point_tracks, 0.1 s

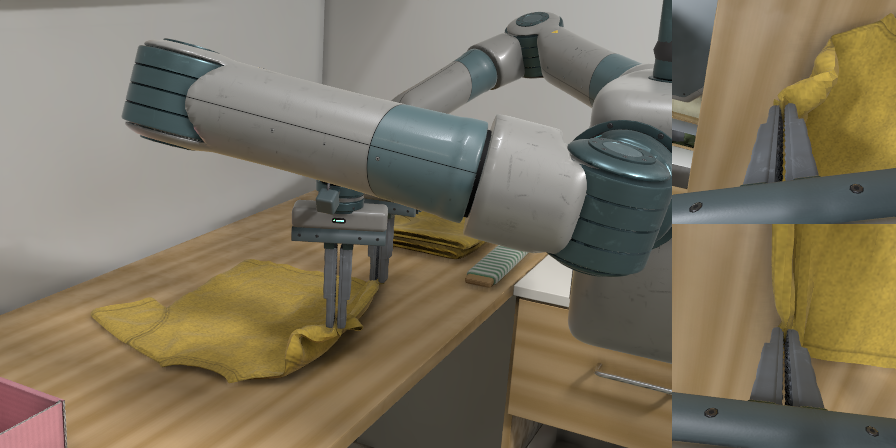R 75 87 1566, -4 96 29, -92 -15 37, 4. L 0 134 1279, -4 96 29, -100 -6 6, 4. Base. Camera 1372, 4 -96 -29
0: (381.6, 206.8, 1.531)
1: (384.3, 274.0, 1.562)
2: (371.6, 271.7, 1.571)
10: (338.3, 236.5, 1.244)
11: (326.8, 316.1, 1.280)
12: (343.6, 317.1, 1.278)
base: (0.000, 0.000, 0.000)

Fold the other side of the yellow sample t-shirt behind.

0: (376.8, 203.5, 1.532)
1: (379.9, 270.7, 1.563)
2: (366.6, 268.3, 1.572)
10: (323.6, 223.6, 1.249)
11: (311.3, 302.7, 1.285)
12: (329.1, 304.8, 1.281)
